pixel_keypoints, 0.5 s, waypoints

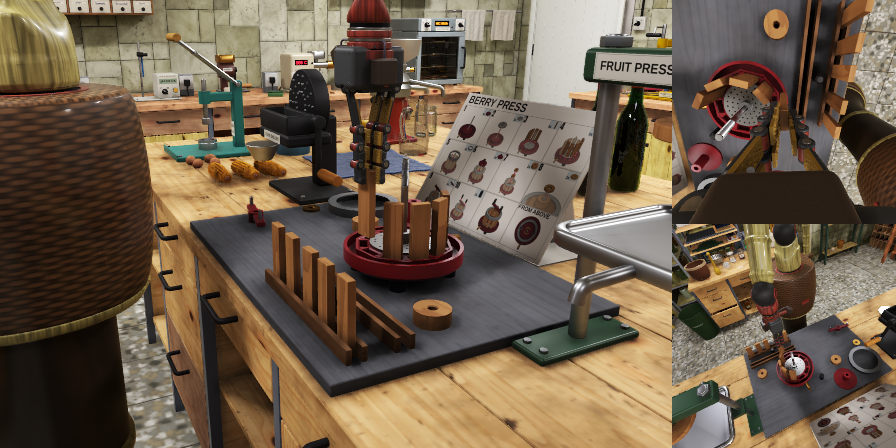R 47 -81 911, 0 95 30, -84 16 -51, 11. Base. Camera 1234, 0 -95 -31

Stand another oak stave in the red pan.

R536324537540439534529441540 B500500500
